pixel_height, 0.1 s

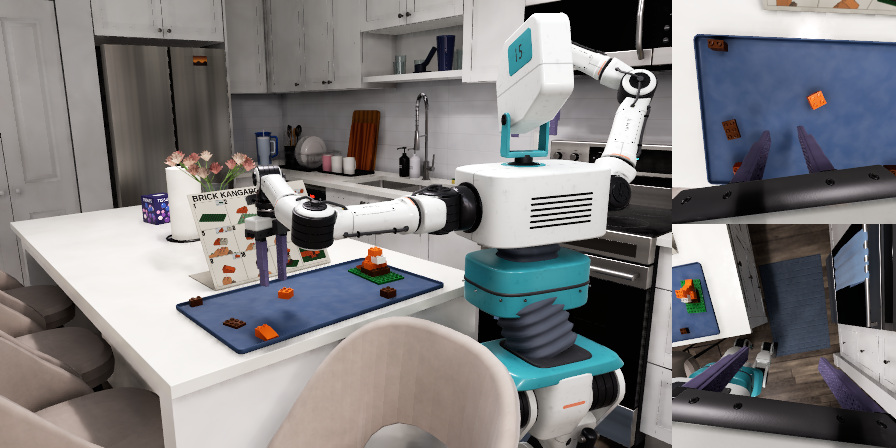R 595 104 1661, 0 100 0, 94 0 33, 128. L -170 437 1330, 0 100 0, 66 -1 75, 49. Base. Camera 527, -1 22 98, 100 2 0

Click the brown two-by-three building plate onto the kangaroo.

R533131423 L255287076499496501500 B500500500
